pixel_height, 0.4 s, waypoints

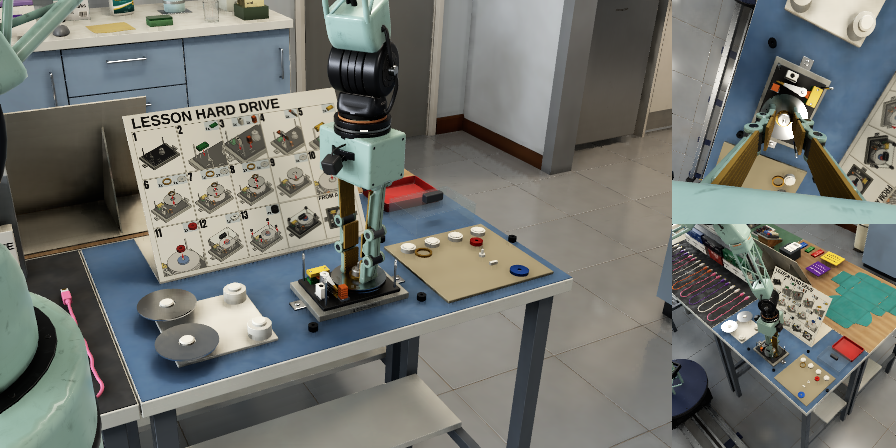R 42 615 1102, 0 100 0, -67 0 75, 34. Base. Camera 665, 0 44 90, 100 0 0

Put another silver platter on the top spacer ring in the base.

R358257058500500500512 B500500500
